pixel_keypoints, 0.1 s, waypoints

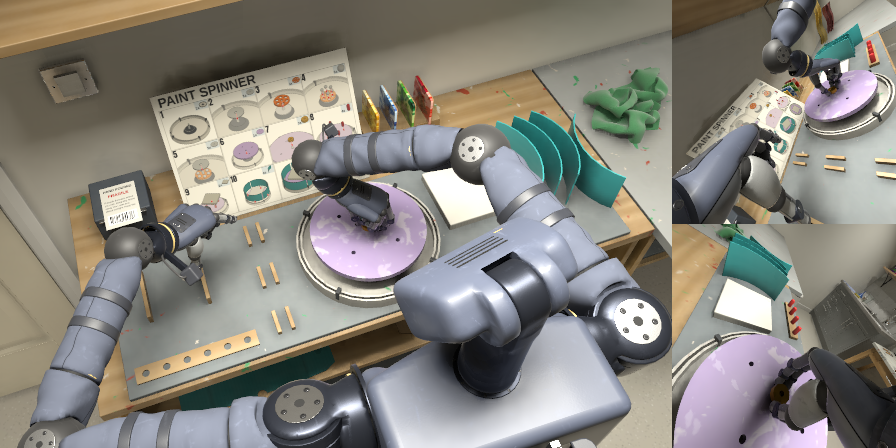R 67 -4 1350, 3 58 81, 99 10 -10, 21, tips 16 26 125, 24 62 126, 7 63 125, -10 43 56, -22 42 51. L -224 37 1231, 16 39 91, -51 82 -26, 72, tips 15 13 123, 16 -105 124, 6 -43 74, -10 -40 67, -21 -39 60. Base. Camera 1199, -3 -58 -82

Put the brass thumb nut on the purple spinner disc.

R532441500525495500539497501t500501500i500500500m500500500r500499500l500500500 L356490500364561499393496500t500500500i500500500m500500500r500500500l501501501 B500500500
